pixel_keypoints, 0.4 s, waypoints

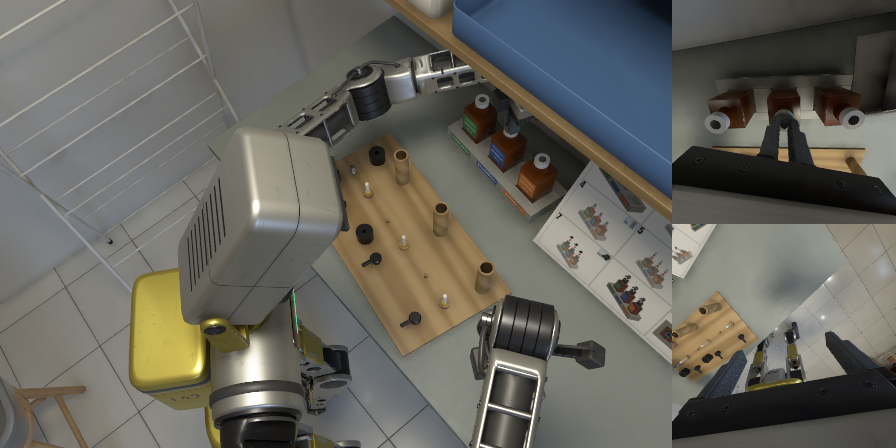R 221 206 817, 13 46 88, 12 87 -48, 110. L 359 -203 1250, 14 46 88, 28 83 -48, 12. Base. Camera 2049, -13 -47 -88

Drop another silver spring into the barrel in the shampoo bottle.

R675690500 L682292499679362496669337501
